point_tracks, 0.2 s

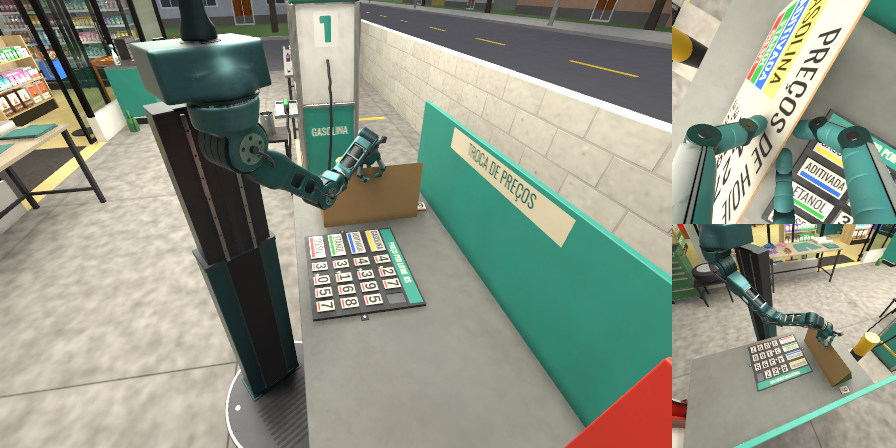R 145 -196 1258, 24 59 77, 18 75 -64, 31, tips 0 -28 153, 16 9 149, -21 12 151. Base. Camera 819, -2 -80 -60
0: (366.0, 151.6, 1.166)
1: (369.3, 170.4, 1.274)
2: (372.4, 178.6, 1.242)
3: (0.000, -0.028, 0.153)
4: (0.016, 0.009, 0.149)
5: (-0.021, 0.012, 0.151)
base: (0.000, 0.000, 0.000)

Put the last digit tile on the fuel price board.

0: (365.8, 151.3, 1.168)
1: (369.2, 171.3, 1.272)
2: (371.6, 177.0, 1.250)
3: (0.000, -0.015, 0.148)
4: (0.011, 0.006, 0.147)
5: (-0.012, 0.007, 0.147)
